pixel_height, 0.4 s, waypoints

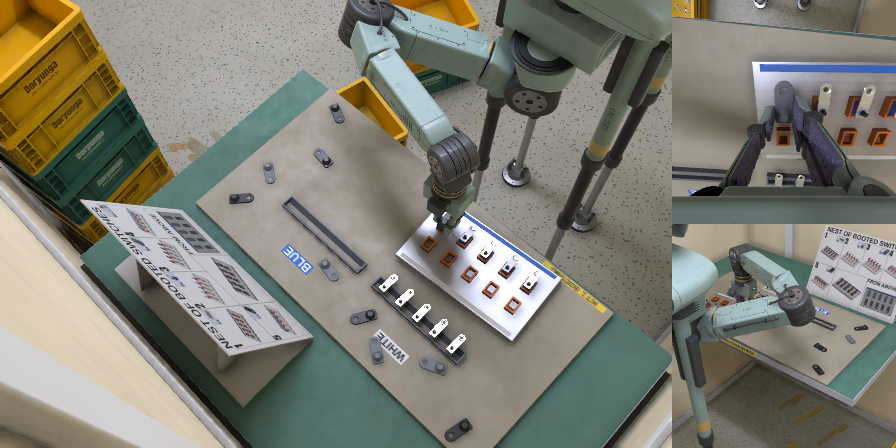R 118 1313 640, 0 100 1, 75 0 -66, 22. Base. Camera 1376, -7 90 44, 100 8 0

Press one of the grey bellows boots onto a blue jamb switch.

R443220061499500500490 B500500500
